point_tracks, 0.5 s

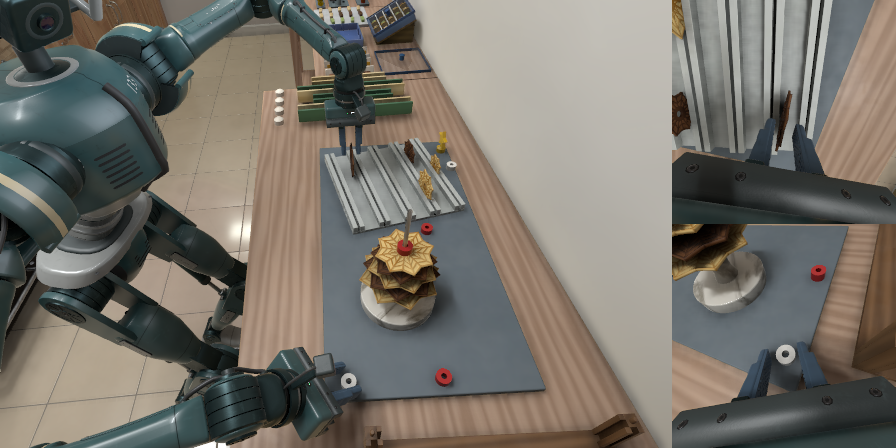R 14 248 589, 63 17 76, 55 60 -59, 35. L 37 -184 910, 5 73 68, -100 9 -2, 24. Base. Camera 635, -4 -68 -73
0: (289.2, 392.8, 0.498)
1: (334.4, 365.2, 0.605)
2: (353.7, 394.2, 0.573)
10: (348.4, 101.2, 0.829)
11: (340.9, 148.7, 0.910)
12: (358.9, 147.1, 0.911)
base: (0.000, 0.000, 0.000)

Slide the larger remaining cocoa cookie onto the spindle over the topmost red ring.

0: (292.3, 391.8, 0.504)
1: (339.1, 368.1, 0.607)
2: (353.6, 390.2, 0.583)
10: (348.5, 101.0, 0.828)
11: (344.6, 148.2, 0.910)
12: (355.2, 147.3, 0.910)
